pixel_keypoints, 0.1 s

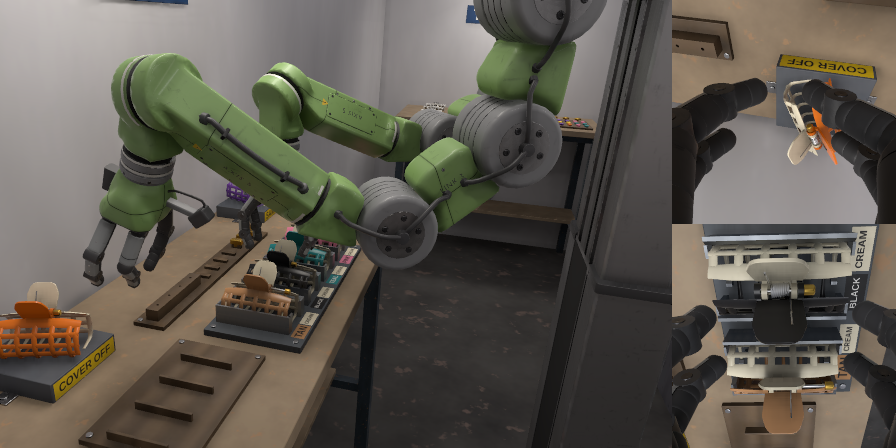R -97 30 947, -5 94 35, 96 14 -22, 82, tips 18 -49 147, 18 50 147, -18 48 147, -18 -48 147. L -272 53 720, -33 77 55, -26 49 -83, 20, tips 19 18 147, 18 -18 147, -18 -40 147, -18 41 147. Base. Camera 1333, 4 -94 -35

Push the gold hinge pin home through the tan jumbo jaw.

R441418468414515469468527470t500500500i500500500m500500500r500500500 L307450500287570502302547497t500500500i500500500m500500500r500500500 B500500500
